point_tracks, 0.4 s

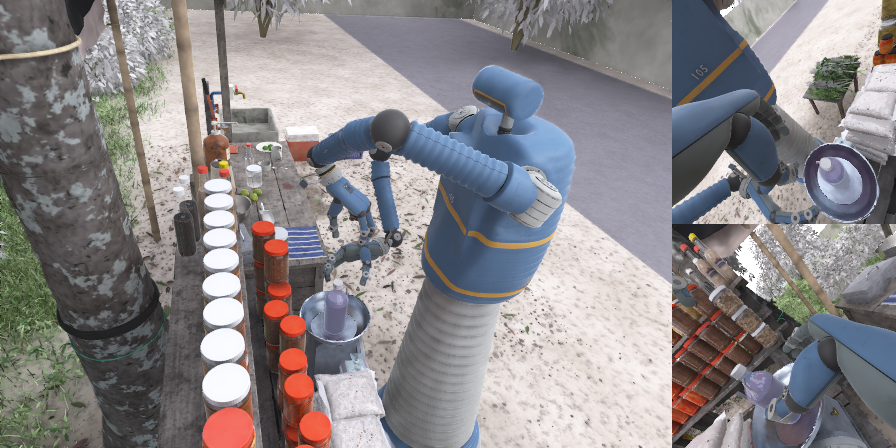R 39 216 1820, -31 72 -62, -95 -22 23, 128, tips 26 -2 198, 37 152 200, 7 152 200, -22 153 194. L 46 45 1616, -5 83 55, -93 -25 29, 72, tips 27 -26 198, 42 -124 200, 11 -123 199, -18 -65 106. Camera 1624, 7 -83 -55
0: (352.7, 253.1, 1.894)
1: (361.6, 279.5, 1.803)
2: (327.6, 270.8, 1.837)
3: (0.026, -0.002, 0.198)
4: (0.037, 0.152, 0.200)
5: (0.007, 0.152, 0.200)
6: (-0.022, 0.153, 0.194)
10: (349.8, 207.5, 1.549)
11: (335.9, 232.0, 1.629)
12: (359.1, 238.4, 1.603)
13: (0.027, -0.026, 0.198)
14: (0.042, -0.124, 0.200)
15: (0.011, -0.123, 0.199)
16: (-0.018, -0.065, 0.106)

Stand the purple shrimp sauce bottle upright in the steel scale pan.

0: (354.8, 245.8, 1.909)
1: (363.9, 271.4, 1.817)
2: (330.1, 263.0, 1.850)
10: (349.7, 207.5, 1.549)
11: (335.8, 232.0, 1.628)
12: (359.0, 238.4, 1.602)
15: (0.011, -0.124, 0.199)
16: (-0.019, -0.065, 0.106)
